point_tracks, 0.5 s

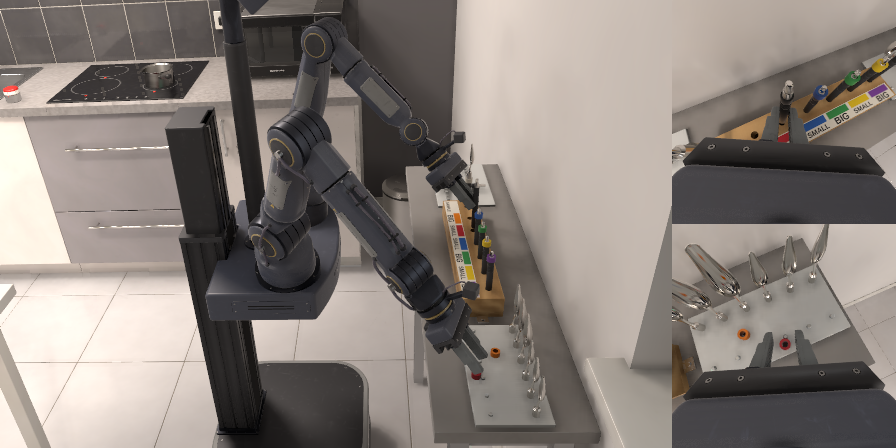R 269 258 1210, 61 77 20, -38 50 -78, 31. L 331 -53 1564, 63 77 3, -54 47 -70, 12. Base. Camera 916, -5 -85 -52
0: (440.6, 312.2, 1.187)
1: (479.7, 350.3, 1.230)
2: (474.2, 368.2, 1.191)
10: (439.4, 163.3, 1.561)
11: (467.6, 204.2, 1.553)
12: (472.7, 198.4, 1.575)
base: (0.000, 0.000, 0.000)

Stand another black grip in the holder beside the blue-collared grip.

0: (440.0, 315.7, 1.193)
1: (479.0, 353.6, 1.236)
2: (473.4, 371.5, 1.196)
10: (438.8, 167.1, 1.567)
11: (467.8, 206.8, 1.563)
12: (471.1, 203.1, 1.578)
